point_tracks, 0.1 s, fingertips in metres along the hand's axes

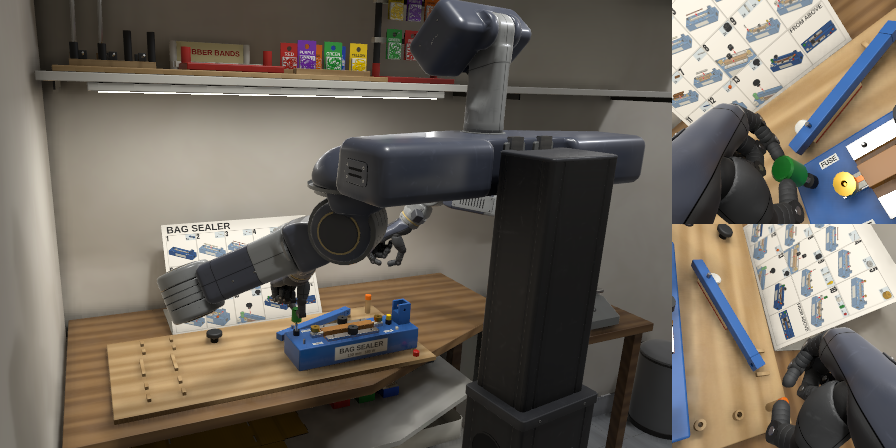R 130 115 1494, -4 97 25, -97 -10 23, 6, tips 17 32 107, 18 61 108, 7 43 74, -10 40 66, -21 39 59. L -96 215 1312, -3 97 25, 43 24 -87, 10, tips 17 -29 107, 18 -64 108, 6 -45 62, -10 -42 56, -22 -42 51. Base. Camera 657, 3 -97 -25
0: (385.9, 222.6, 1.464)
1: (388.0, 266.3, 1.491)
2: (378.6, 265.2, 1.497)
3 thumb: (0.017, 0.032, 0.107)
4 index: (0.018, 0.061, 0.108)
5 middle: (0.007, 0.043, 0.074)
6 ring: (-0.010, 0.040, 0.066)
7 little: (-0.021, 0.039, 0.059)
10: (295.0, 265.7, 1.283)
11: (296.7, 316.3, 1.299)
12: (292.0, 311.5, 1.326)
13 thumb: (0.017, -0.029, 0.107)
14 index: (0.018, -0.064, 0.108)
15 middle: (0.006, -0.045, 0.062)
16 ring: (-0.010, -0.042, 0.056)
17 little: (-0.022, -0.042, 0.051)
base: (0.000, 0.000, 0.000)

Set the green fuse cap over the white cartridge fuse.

0: (386.0, 222.6, 1.464)
1: (388.1, 266.3, 1.491)
2: (378.7, 265.2, 1.497)
5 middle: (0.006, 0.043, 0.074)
10: (294.1, 268.2, 1.283)
11: (295.9, 317.8, 1.304)
12: (292.8, 314.6, 1.322)
13 thumb: (0.017, -0.035, 0.104)
14 index: (0.019, -0.055, 0.105)
